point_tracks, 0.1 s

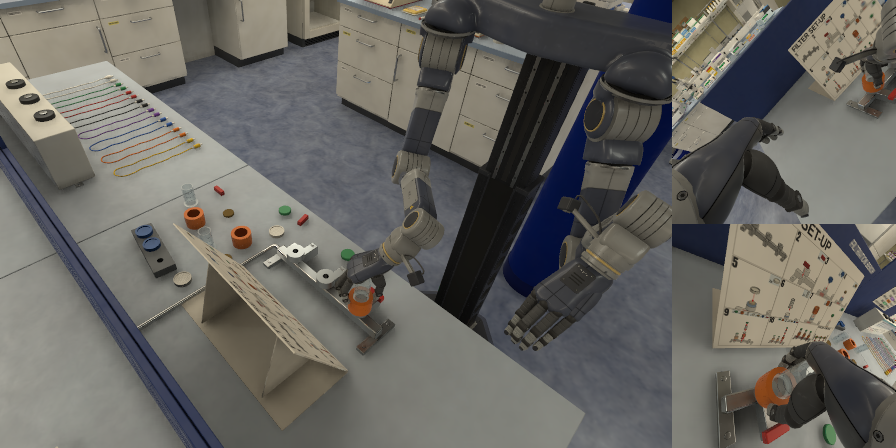R 59 172 975, -4 73 68, -100 1 -7, 51, tips 15 13 124, 24 79 125, 7 80 125, -10 42 57, -22 41 52. L 355 168 727, -4 73 68, 88 -30 38, 96, tips 15 12 123, 21 -106 124, 4 -106 125, -13 -107 122, -28 -104 102. Base. Camera 895, 4 -73 -68
0: (364.4, 262.0, 0.893)
1: (374.6, 295.1, 0.978)
2: (344.9, 295.8, 0.973)
3: (0.015, 0.013, 0.124)
4: (0.024, 0.079, 0.125)
5: (0.007, 0.080, 0.125)
6: (-0.010, 0.042, 0.057)
7: (-0.022, 0.041, 0.052)
10: (564.0, 274.6, 0.645)
11: (557.2, 305.8, 0.748)
12: (511.8, 331.2, 0.705)
13: (0.015, 0.012, 0.123)
14: (0.021, -0.106, 0.124)
15: (0.004, -0.106, 0.125)
16: (-0.013, -0.107, 0.122)
17: (-0.028, -0.104, 0.102)
base: (0.000, 0.000, 0.000)

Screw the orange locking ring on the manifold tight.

0: (363.9, 261.5, 0.894)
1: (370.6, 298.7, 0.969)
2: (348.3, 291.1, 0.983)
3: (0.016, 0.029, 0.122)
4: (0.024, 0.072, 0.124)
5: (0.006, 0.071, 0.123)
6: (-0.010, 0.042, 0.056)
7: (-0.021, 0.040, 0.052)
10: (563.8, 274.4, 0.645)
11: (557.1, 305.6, 0.749)
12: (511.7, 331.1, 0.705)
